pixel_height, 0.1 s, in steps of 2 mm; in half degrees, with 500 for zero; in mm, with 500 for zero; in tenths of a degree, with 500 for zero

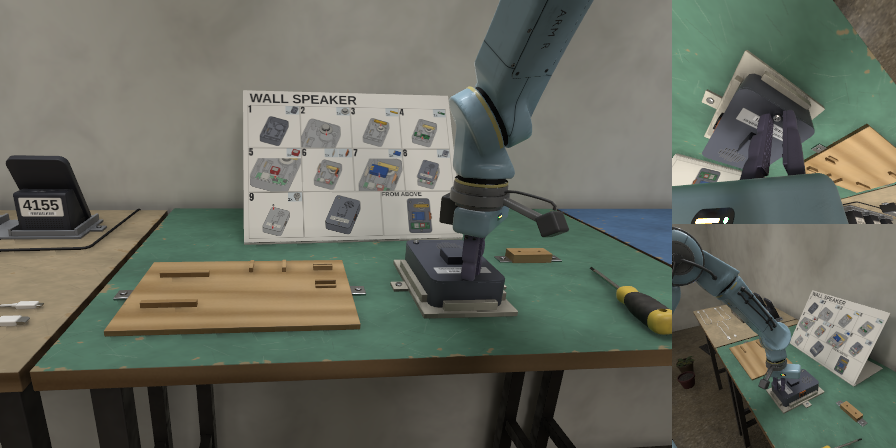R 182 230 525, 1 100 0, -57 0 -82, 13. Base. Camera 1091, 1 31 95, 100 -3 0

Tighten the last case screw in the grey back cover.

R472268431499442501500 B500500500
